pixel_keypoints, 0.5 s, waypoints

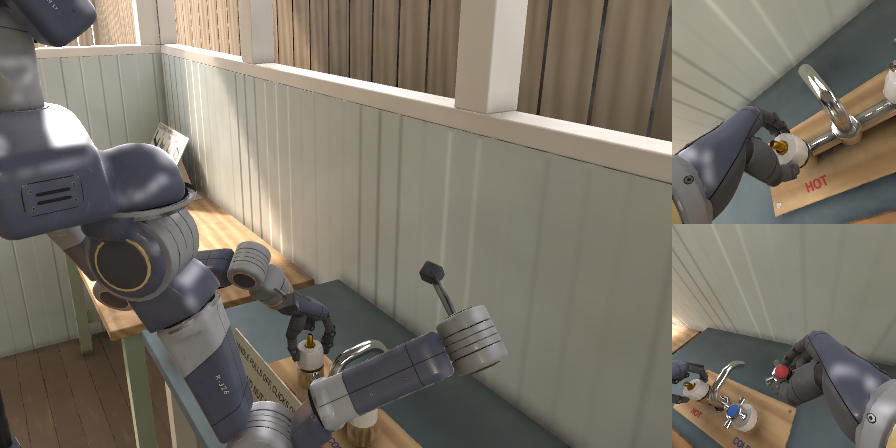R 160 198 953, -42 46 78, 80 -21 56, 12, tips 14 28 124, 15 64 125, 6 45 62, -10 43 55, -22 42 51. L -51 250 1198, 0 94 35, -84 19 -51, 46, tips 15 -15 124, 24 -76 125, 7 -76 125, -10 -43 56, -22 -41 51. Base. Camera 740, 0 -94 -35

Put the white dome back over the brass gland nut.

R646648500595688503604683496t505538483i508463480m500500500r500500500l500500500 L472607501462694504484682498t501478496i499511498m500511497r500500500l500500500 B500500500
